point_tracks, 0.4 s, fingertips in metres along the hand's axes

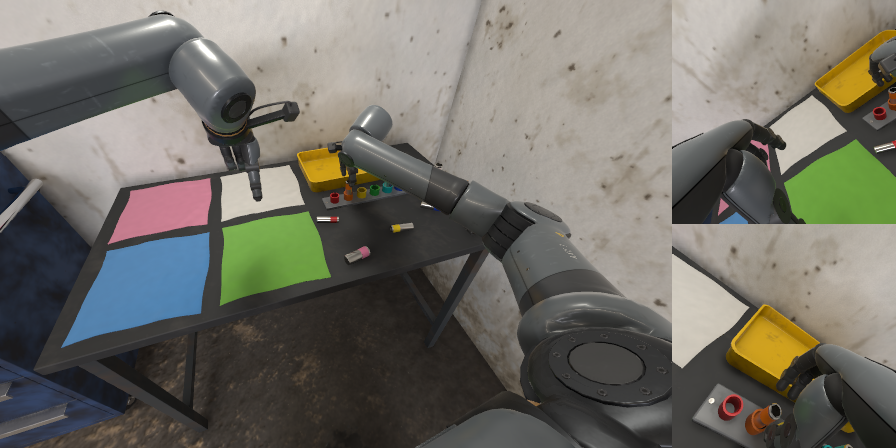R 39 -140 774, 0 72 70, -21 -68 70, 40, tips 17 18 123, 26 75 125, 6 75 124, -13 40 67. L -168 -92 523, 0 74 68, 38 62 -68, 71, tips 17 13 122, 29 -105 124, 6 -44 75, -13 -40 67. Base. Camera 1311, 0 -74 -68
0: (350.0, 137.3, 0.690)
1: (350.7, 181.5, 0.752)
2: (345.8, 170.2, 0.795)
3 thumb: (0.017, 0.018, 0.123)
4 index: (0.026, 0.075, 0.125)
5 middle: (0.006, 0.075, 0.124)
6 ring: (-0.013, 0.040, 0.067)
10: (235.4, 116.2, 0.442)
11: (254.8, 189.1, 0.492)
12: (247.3, 166.1, 0.554)
13 thumb: (0.017, 0.013, 0.122)
14 index: (0.029, -0.105, 0.124)
15 middle: (0.006, -0.044, 0.075)
16 ring: (-0.013, -0.040, 0.067)
base: (0.000, 0.000, 0.000)

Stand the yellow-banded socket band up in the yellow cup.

0: (355.6, 135.4, 0.648)
1: (361.5, 181.2, 0.714)
2: (357.1, 168.8, 0.756)
10: (235.2, 116.1, 0.442)
11: (254.7, 189.2, 0.492)
12: (247.1, 166.1, 0.554)
14 index: (0.029, -0.105, 0.123)
